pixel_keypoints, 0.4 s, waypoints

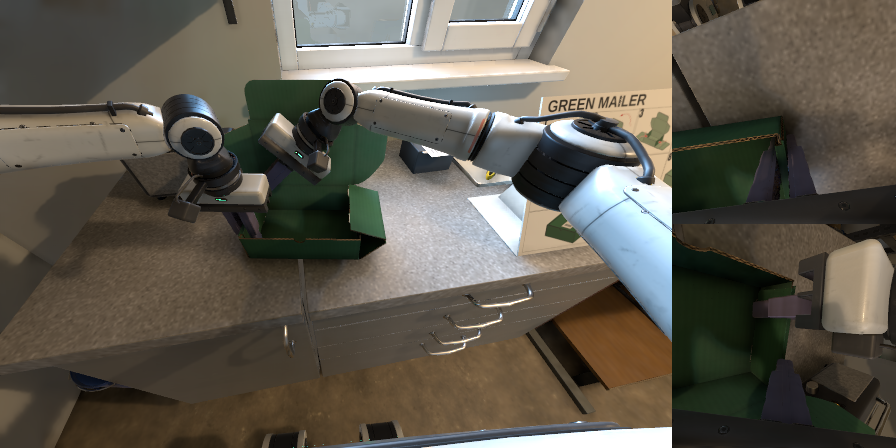R -170 -67 505, -71 47 53, -71 -49 -50, 0. L -179 31 502, 0 59 81, -100 -2 1, 9. Base. Head -5 47. Camera 409, 0 -68 -73

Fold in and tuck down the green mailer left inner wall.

R453409515426464517418456518 L397466509407520508427520507 B500500500
